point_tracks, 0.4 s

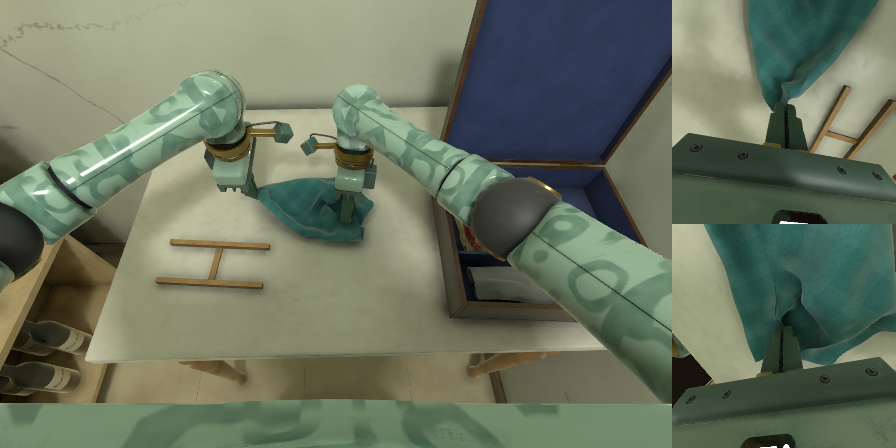R 21 -19 656, -7 77 64, 12 -63 77, 2. L -165 -69 619, 0 45 90, -1 90 -45, 2. Base. Head 0 58. Camera 567, 0 -53 -85
0: (351.6, 161.1, 0.579)
1: (345.0, 217.1, 0.647)
2: (346.1, 210.6, 0.664)
10: (230.7, 145.8, 0.512)
11: (248.0, 192.0, 0.614)
12: (249.5, 182.3, 0.624)
base: (0.000, 0.000, 0.000)
head: (0.001, 1.013)

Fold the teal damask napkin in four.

0: (352.0, 159.9, 0.572)
1: (346.0, 215.8, 0.642)
2: (347.0, 208.5, 0.660)
10: (230.9, 145.7, 0.512)
11: (248.1, 192.4, 0.614)
12: (249.7, 181.8, 0.625)
